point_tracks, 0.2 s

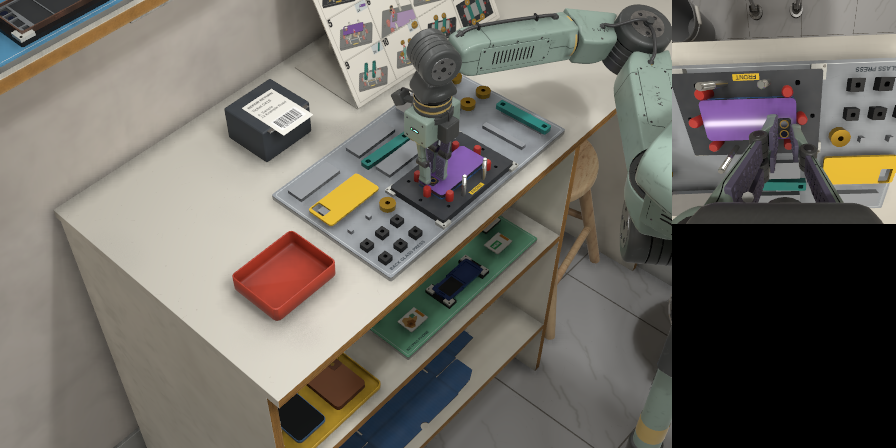R 166 -93 1677, 5 68 73, -73 53 -44, 14. Base. Camera 2080, -5 -68 -73
0: (431.1, 117.7, 1.589)
1: (436.2, 164.9, 1.684)
2: (423.0, 174.7, 1.669)
base: (0.000, 0.000, 0.000)

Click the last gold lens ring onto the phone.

0: (431.1, 118.6, 1.590)
1: (433.5, 167.7, 1.683)
2: (425.7, 173.5, 1.674)
